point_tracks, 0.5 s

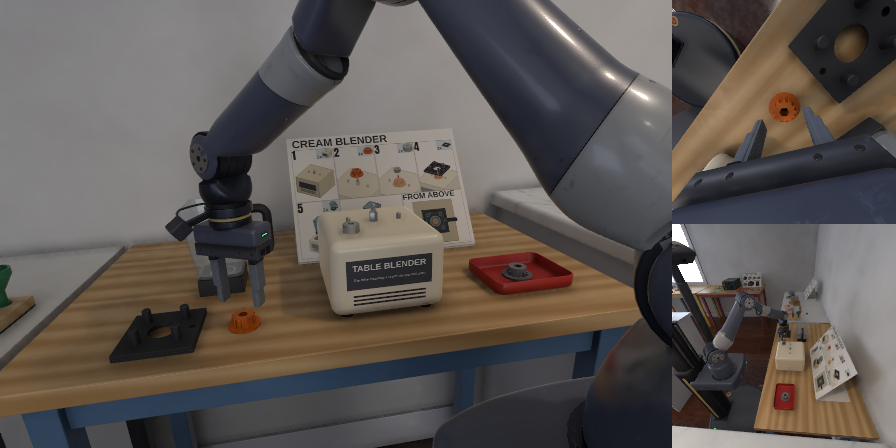R -152 114 613, 6 96 29, -93 -5 35, 55. Camera 335, -5 -95 -29
0: (230.0, 222.7, 0.578)
1: (260.3, 297.1, 0.600)
2: (220.8, 291.6, 0.626)

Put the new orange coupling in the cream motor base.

0: (231.1, 240.6, 0.586)
1: (261.0, 313.3, 0.608)
2: (222.0, 307.2, 0.634)
